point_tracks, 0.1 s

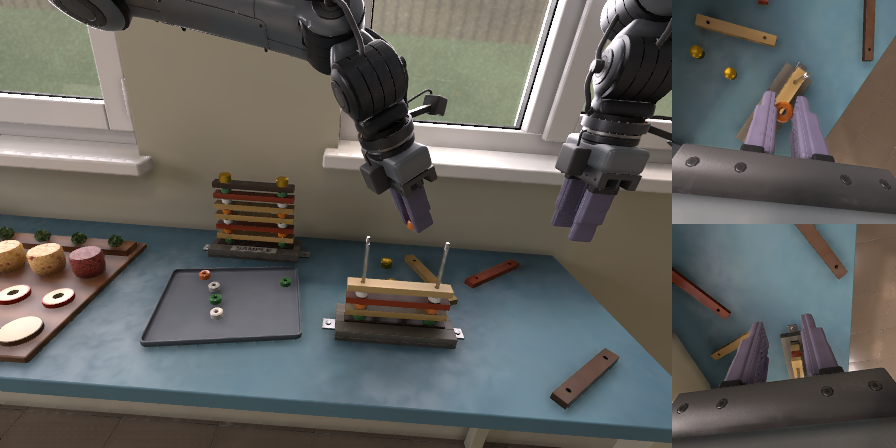R 343 2 506, -6 89 45, -4 44 -90, 36. L 118 -10 513, 39 73 56, 39 42 -82, 20. Base. Camera 429, 6 -89 -45
0: (605.3, 142.2, 0.453)
1: (560.9, 216.3, 0.531)
2: (582.9, 233.5, 0.481)
10: (390.4, 146.7, 0.447)
11: (423.2, 221.8, 0.497)
12: (407.6, 211.0, 0.530)
base: (0.000, 0.000, 0.000)

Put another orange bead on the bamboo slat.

0: (617.9, 142.6, 0.452)
1: (571.8, 216.7, 0.531)
2: (595.0, 234.0, 0.481)
10: (421.5, 155.0, 0.447)
11: (446.9, 226.1, 0.506)
12: (438.2, 220.4, 0.522)
